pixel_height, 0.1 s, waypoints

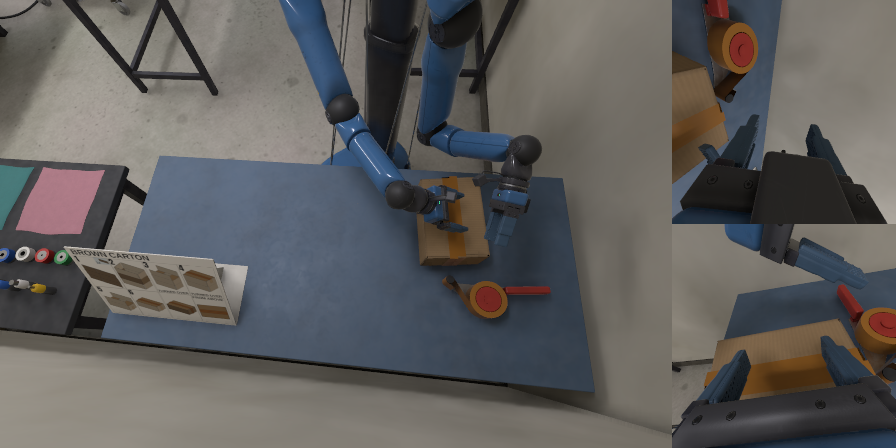R 306 901 358, 84 54 -2, -3 1 -100, 94. L 358 816 251, -25 47 -85, -5 -88 -47, 65. Base. Camera 1067, -6 94 34, 100 6 0

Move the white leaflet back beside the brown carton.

R463206205500500500500 L501233290500500500500 B500500500
